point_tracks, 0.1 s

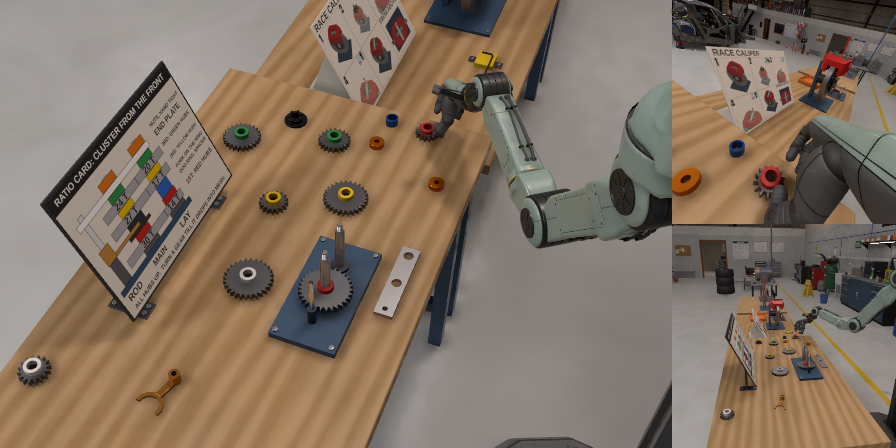R 235 -239 2118, -36 59 72, 11 -74 66, 25, tips 22 26 129, 22 87 130, 8 52 90, -13 49 80. Base. Camera 1464, 0 -67 -75
0: (458.4, 85.2, 2.031)
1: (434.8, 127.5, 2.103)
2: (435.5, 114.9, 2.132)
3: (0.022, 0.026, 0.129)
4: (0.022, 0.087, 0.130)
5: (0.008, 0.052, 0.090)
6: (-0.013, 0.049, 0.080)
base: (0.000, 0.000, 0.000)

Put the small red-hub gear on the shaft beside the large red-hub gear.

0: (453.4, 89.5, 2.043)
1: (430.1, 131.4, 2.115)
2: (430.9, 118.8, 2.145)
3: (0.022, 0.026, 0.128)
